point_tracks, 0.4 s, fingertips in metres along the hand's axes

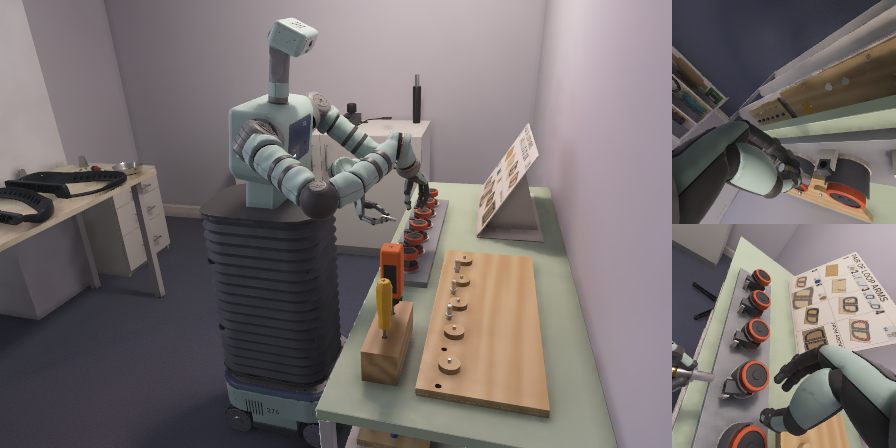R 224 -53 1400, -5 95 32, 80 -16 58, 30, tips 12 18 104, 20 60 105, 5 61 105. L 146 -22 1472, 92 32 -22, 38 -87 32, 2, tips 13 -31 105, 20 -45 106, 5 -47 105. Base. Camera 661, -5 -92 -40
0: (417.9, 162.7, 1.362)
1: (407.4, 205.4, 1.385)
2: (419.9, 203.0, 1.415)
3 thumb: (0.012, 0.018, 0.104)
4 index: (0.020, 0.060, 0.105)
5 middle: (0.005, 0.061, 0.105)
10: (346.5, 203.3, 1.498)
11: (384.9, 212.6, 1.475)
12: (382.4, 219.0, 1.468)
13 thumb: (0.013, -0.031, 0.105)
14 index: (0.020, -0.045, 0.106)
15 middle: (0.005, -0.047, 0.105)
base: (0.000, 0.000, 0.000)

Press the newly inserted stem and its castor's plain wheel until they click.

0: (418.8, 173.2, 1.402)
1: (408.6, 214.8, 1.422)
2: (419.4, 212.3, 1.454)
4 index: (0.020, 0.061, 0.105)
10: (348.6, 224.1, 1.525)
11: (386.8, 225.6, 1.489)
12: (385.6, 231.9, 1.484)
13 thumb: (0.015, -0.041, 0.101)
14 index: (0.018, -0.037, 0.103)
15 middle: (0.005, -0.044, 0.103)
